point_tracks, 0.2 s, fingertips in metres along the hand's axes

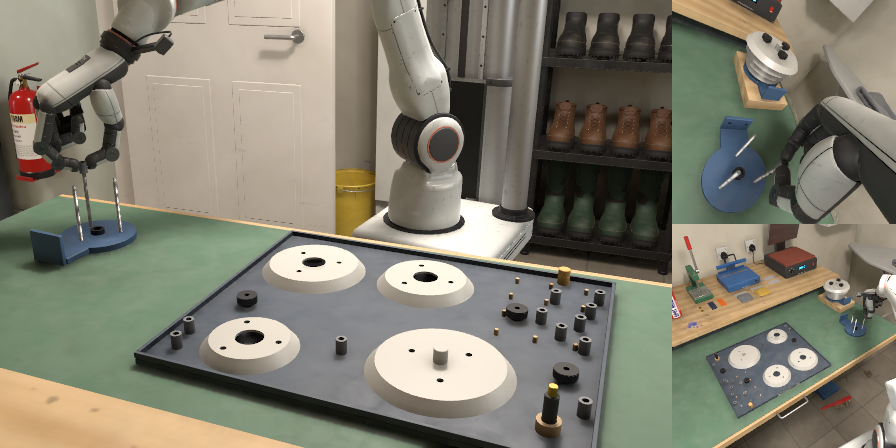R -406 -85 1126, -3 94 35, -87 15 -47, 0, tips 24 50 154, 26 79 157, 9 63 92, -14 59 81, -31 59 74. Base. Camera 1263, 0 -93 -36
0: (72.7, 94.4, 1.084)
1: (87.0, 168.8, 1.131)
2: (74.0, 170.3, 1.121)
3 thumb: (0.024, 0.050, 0.154)
4 index: (0.026, 0.079, 0.157)
5 middle: (0.009, 0.063, 0.092)
6 ring: (-0.014, 0.059, 0.081)
7 little: (-0.031, 0.059, 0.074)
base: (0.000, 0.000, 0.000)

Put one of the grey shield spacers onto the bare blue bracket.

0: (73.3, 97.7, 1.086)
1: (87.6, 171.8, 1.133)
2: (74.4, 173.3, 1.123)
3 thumb: (0.025, 0.054, 0.153)
4 index: (0.027, 0.076, 0.155)
6 ring: (-0.014, 0.059, 0.082)
7 little: (-0.030, 0.058, 0.075)
